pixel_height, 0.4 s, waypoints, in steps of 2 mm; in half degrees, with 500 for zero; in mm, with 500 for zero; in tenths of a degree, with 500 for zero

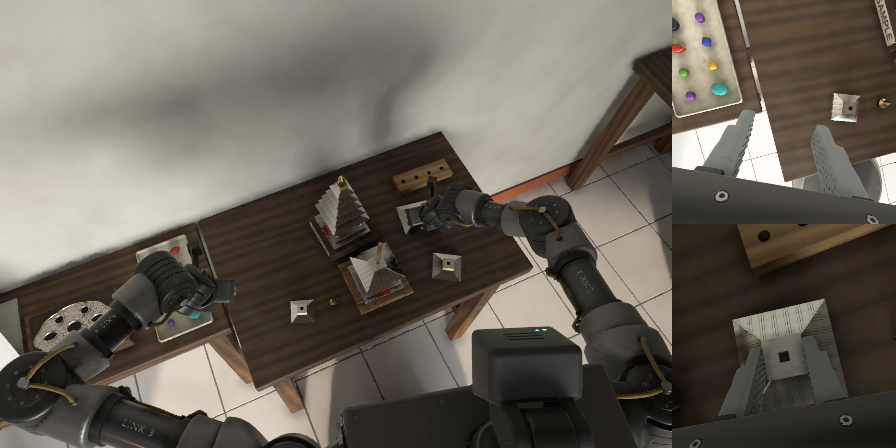R 218 1264 715, -12 86 50, 97 0 24, 33. L -279 1043 396, 1 94 35, 100 0 -4, 52. Base. Camera 2095, -1 88 47, 100 2 0

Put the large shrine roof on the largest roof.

R422216484500493500467 L218289526 B500500500
